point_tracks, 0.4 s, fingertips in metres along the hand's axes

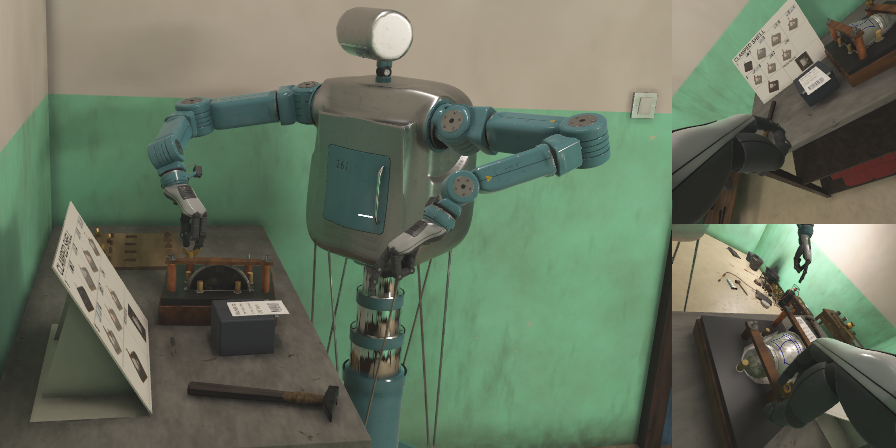R -328 47 1964, -6 96 26, 61 24 -76, 19, tips 15 21 124, 16 65 124, 7 44 74. L 132 123 1690, -6 96 26, 87 -8 49, 0, tips 33 -78 95, 29 -110 121, 5 -40 64. Base. Camera 1535, 6 -96 -26
0: (192.3, 192.4, 1.933)
1: (187.2, 241.4, 1.978)
2: (195.4, 245.7, 1.949)
3 thumb: (0.015, 0.021, 0.124)
4 index: (0.016, 0.065, 0.124)
5 middle: (0.007, 0.044, 0.074)
10: (406.9, 226.6, 1.659)
11: (406.2, 284.8, 1.695)
12: (397.7, 286.0, 1.685)
13 thumb: (0.033, -0.078, 0.095)
14 index: (0.029, -0.110, 0.121)
15 middle: (0.005, -0.040, 0.064)
base: (0.000, 0.000, 0.000)

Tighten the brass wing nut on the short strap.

0: (187.0, 194.8, 1.912)
1: (181.2, 244.0, 1.959)
2: (191.2, 248.9, 1.927)
4 index: (0.016, 0.075, 0.126)
5 middle: (0.006, 0.044, 0.073)
10: (406.9, 226.8, 1.659)
11: (406.1, 285.1, 1.695)
12: (397.7, 286.2, 1.685)
